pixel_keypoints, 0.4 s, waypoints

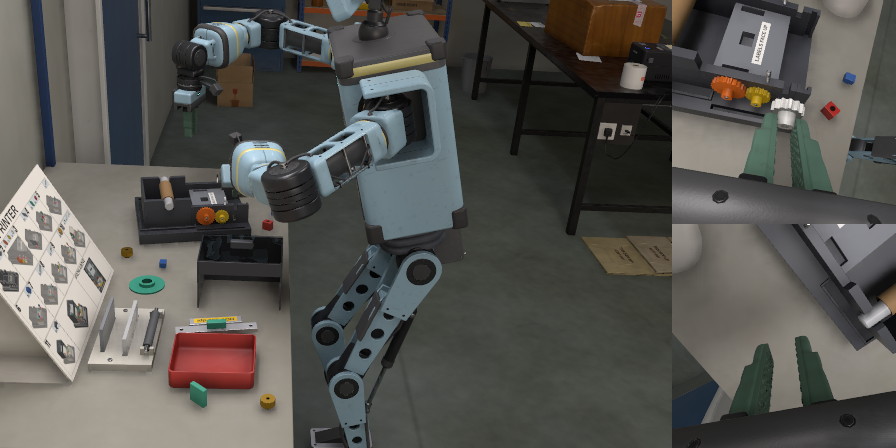R -395 -253 2189, -7 90 44, -21 41 -88, 21. L -234 -79 1963, -23 32 92, 96 -5 26, 13. Base. Camera 959, 7 -90 -44

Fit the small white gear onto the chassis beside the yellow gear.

R354296500 L410454518408480516400480518 B500500500
